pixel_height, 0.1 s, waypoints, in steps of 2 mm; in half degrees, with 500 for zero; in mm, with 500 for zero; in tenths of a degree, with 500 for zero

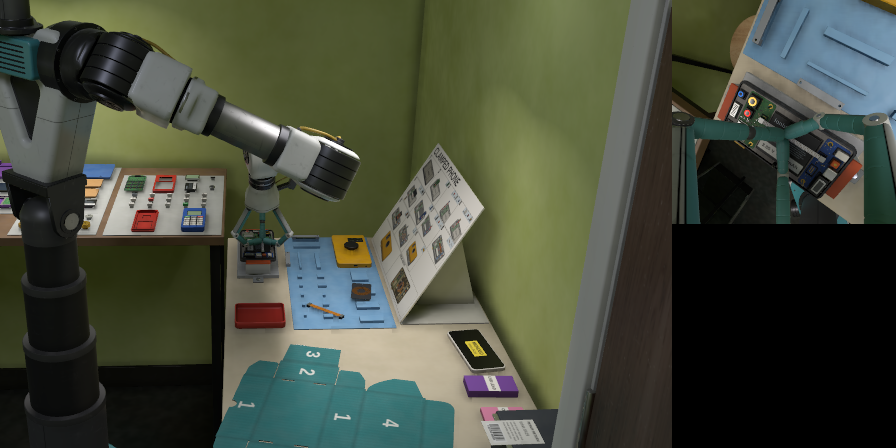R -140 849 1814, -1 95 32, 7 32 -95, 1, tips 0 -6 166, 7 2 167, -7 2 167. Base. Camera 1677, 2 39 92, 100 -4 0

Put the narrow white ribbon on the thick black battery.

R262248414500499501501t500497500i500502499m500502499 B500500500
